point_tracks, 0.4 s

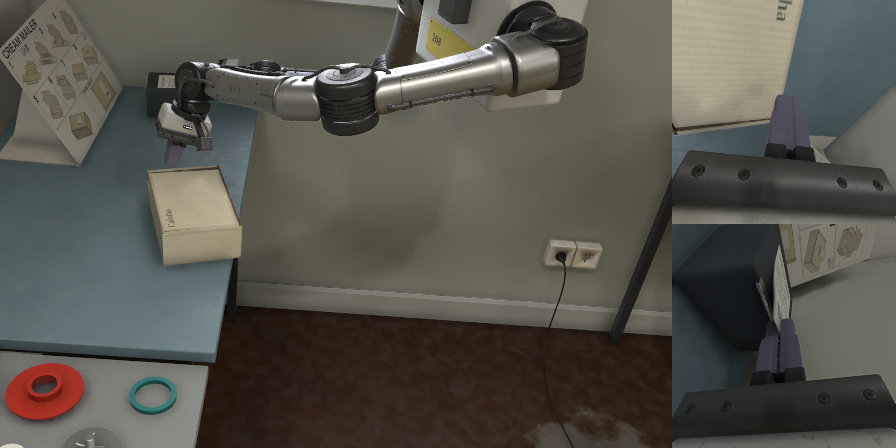R -354 -379 2044, -100 0 6, -4 -82 -57, 0. L -329 -132 1555, -41 80 43, -86 -18 -48, 0. Base. Camera 965, 10 -82 -57
0: (245.4, 77.9, 2.037)
1: (200.7, 82.2, 2.050)
2: (199.6, 75.1, 2.039)
10: (190.1, 104.8, 1.503)
11: (165.2, 155.9, 1.550)
12: (174.8, 158.1, 1.560)
base: (0.000, 0.000, 0.000)

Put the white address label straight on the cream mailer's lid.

0: (253.9, 66.8, 1.966)
1: (207.2, 72.1, 1.977)
2: (206.1, 64.7, 1.965)
10: (190.7, 105.0, 1.504)
11: (165.8, 156.0, 1.551)
12: (175.4, 158.3, 1.560)
